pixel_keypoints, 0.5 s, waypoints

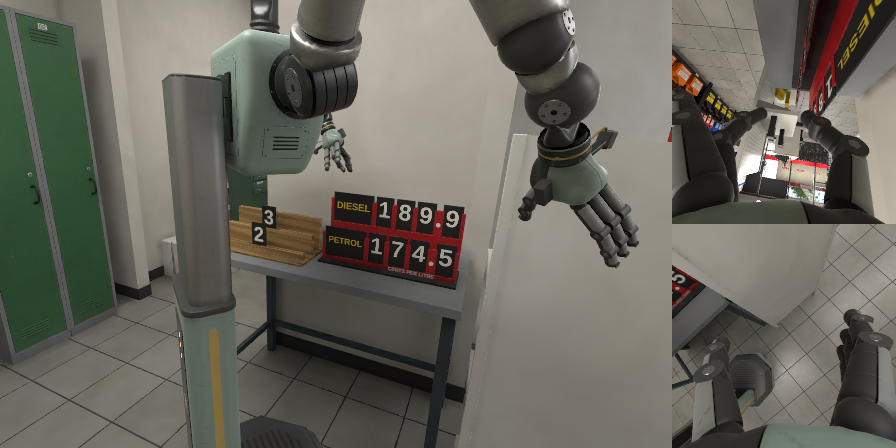R 371 8 554, 43 70 58, 49 35 -79, 126, tips 0 -75 145, 23 74 147, 0 74 147, -23 74 147. L 36 -204 1264, 42 90 -9, 45 -13 88, 39, tips 0 29 144, 23 -100 132, 0 -27 147, -23 -99 132. Base. Camera 529, 4 -96 -28

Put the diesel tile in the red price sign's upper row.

R726418501 L493371488510415484504414491t500500500i500496496m500500500r500496496 B500500500
